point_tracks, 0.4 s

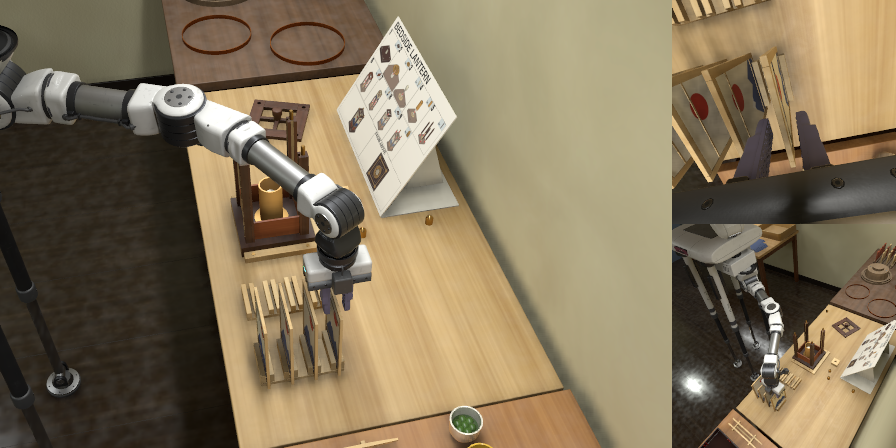R 0 144 1432, -2 72 69, 97 -15 18, 26. Base. Camera 1275, 2 -71 -70
0: (336.4, 257.0, 1.349)
1: (322.8, 305.5, 1.428)
2: (347.5, 301.1, 1.436)
base: (0.000, 0.000, 0.000)

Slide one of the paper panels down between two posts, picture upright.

0: (336.4, 258.2, 1.351)
1: (329.7, 305.3, 1.433)
2: (340.5, 303.4, 1.436)
